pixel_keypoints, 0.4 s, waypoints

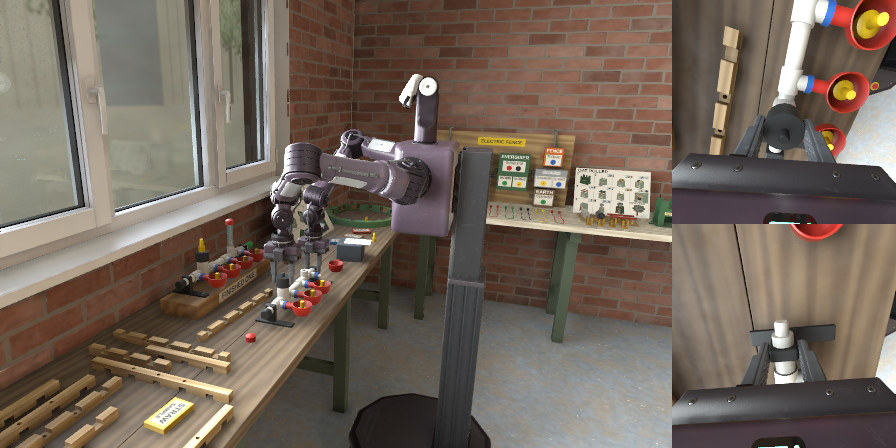R -87 171 1781, -2 96 27, 95 10 -30, 34. L -172 179 1518, -2 96 27, 98 8 -20, 45. Base. Camera 692, 2 -96 -27

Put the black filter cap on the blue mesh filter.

R477521500474565497479566503 L446529500450586490443577511 B500500500
